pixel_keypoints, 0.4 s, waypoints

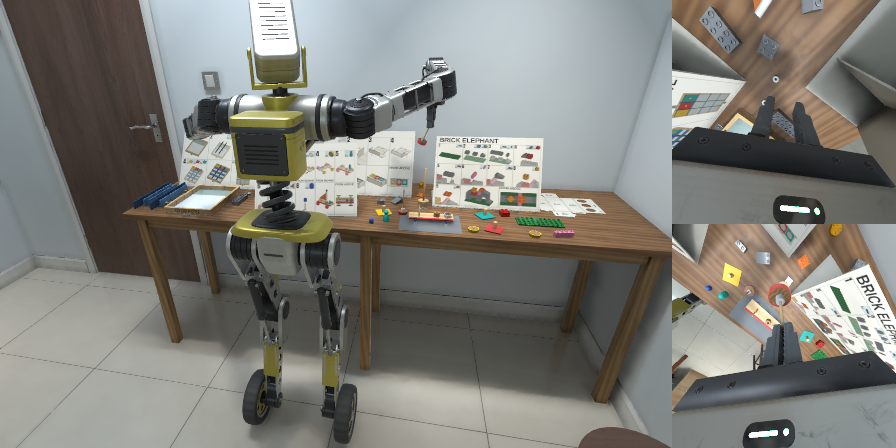R 367 -386 1463, 3 90 43, 69 -33 65, 4. L -338 -254 1705, 2 88 47, 33 44 -83, 27. Base. Camera 643, -3 -90 -44

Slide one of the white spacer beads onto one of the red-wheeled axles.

R595302500592351503593350498 L408404534415443534408441527 B500500500
